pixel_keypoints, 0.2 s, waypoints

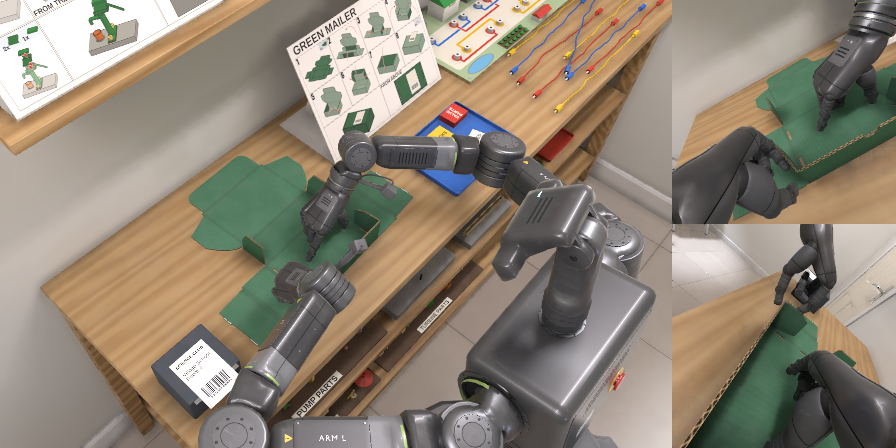R -22 39 1442, -4 59 80, -66 59 -47, 73, tips 15 -15 122, 15 102 125, 6 43 74, -9 40 66, -21 39 60. L -58 138 1315, 13 48 87, 77 51 -39, 8, tips 16 -30 124, 16 -63 124, 6 -44 71, -10 -40 63, -21 -39 57. Base. Camera 2018, 2 -59 -81

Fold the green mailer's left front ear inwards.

R492483513502516509479548515t502509503i501488503m500500500r500500500l500500499 L463554505479602503463587505t499509501i498489502m500499501r500500502l500500501 B500500500
